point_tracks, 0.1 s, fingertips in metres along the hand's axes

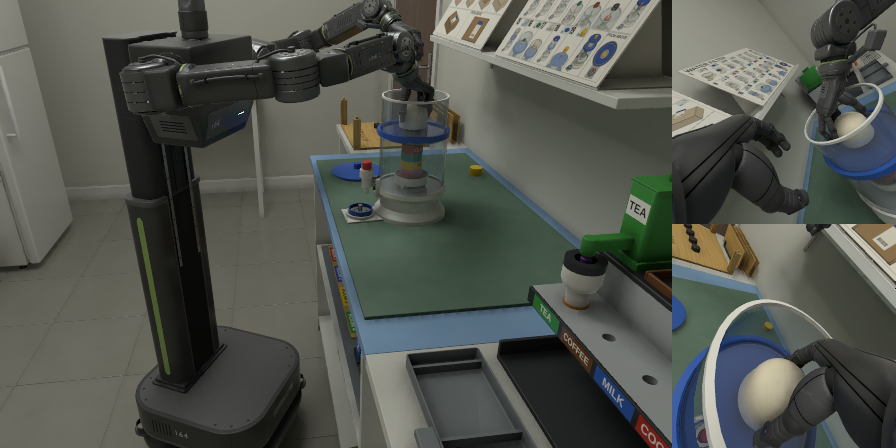R 200 -279 1320, 1 90 43, 77 -28 58, 77, tips 12 -4 105, 19 86 105, 6 85 105, -8 33 53, -17 33 48. L 203 -454 1425, 23 97 13, -55 2 83, 48, tips 13 -9 104, 20 -69 105, 5 -70 105, -9 -34 56, -18 -33 50. Base. Camera 603, -1 -90 -43
0: (415.8, 66.3, 1.269)
1: (400.0, 117.5, 1.292)
2: (425.4, 111.7, 1.348)
3 thumb: (0.012, -0.004, 0.105)
4 index: (0.019, 0.086, 0.105)
5 middle: (0.006, 0.085, 0.105)
6 ring: (-0.008, 0.033, 0.053)
7 little: (-0.017, 0.033, 0.048)
10: (399.1, 15.4, 1.409)
11: (400.1, 62.8, 1.453)
12: (416.5, 55.9, 1.397)
13 thumb: (0.013, -0.009, 0.104)
14 index: (0.020, -0.069, 0.105)
15 middle: (0.005, -0.070, 0.105)
16 ring: (-0.009, -0.034, 0.056)
17 little: (-0.018, -0.033, 0.050)
base: (0.000, 0.000, 0.000)

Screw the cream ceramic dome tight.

0: (415.7, 66.3, 1.267)
1: (409.0, 118.7, 1.283)
2: (417.3, 110.4, 1.357)
3 thumb: (0.013, 0.000, 0.105)
4 index: (0.020, 0.087, 0.105)
5 middle: (0.006, 0.080, 0.105)
6 ring: (-0.008, 0.033, 0.056)
7 little: (-0.017, 0.033, 0.050)
10: (399.0, 15.4, 1.409)
11: (400.0, 62.8, 1.453)
12: (416.5, 55.9, 1.397)
